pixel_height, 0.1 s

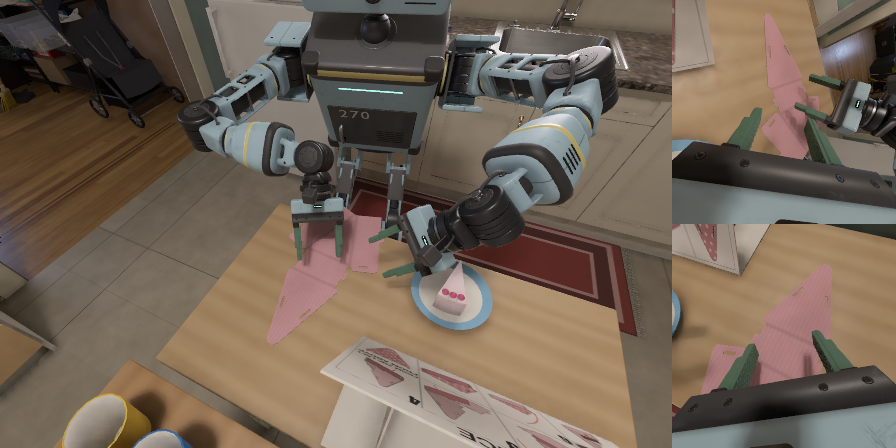R -55 552 403, 2 77 -64, -99 -9 -14, 76. L 76 484 344, -69 70 17, -36 -54 77, 60. Base. Camera 609, -2 75 66, 100 3 0

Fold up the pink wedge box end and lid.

R328236061501465505490 L370259113500500500500 B500500500
